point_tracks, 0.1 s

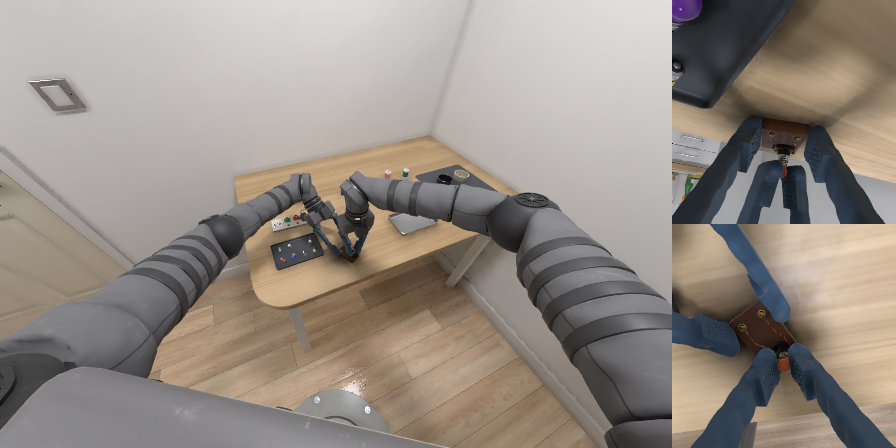R 59 86 754, 0 69 72, 93 -27 26, 9. L 20 80 789, 54 83 17, 67 -54 51, 39. Camera 1427, 0 -69 -73
0: (354.6, 224.2, 0.667)
1: (348.5, 250.0, 0.750)
2: (356.4, 247.3, 0.758)
10: (321.9, 217.3, 0.768)
11: (345.9, 240.8, 0.804)
12: (335.0, 250.6, 0.774)

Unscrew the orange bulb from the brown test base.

0: (354.6, 224.3, 0.667)
1: (350.6, 251.7, 0.746)
2: (354.2, 245.9, 0.762)
10: (322.1, 217.8, 0.769)
11: (345.6, 241.6, 0.803)
12: (335.7, 250.5, 0.776)
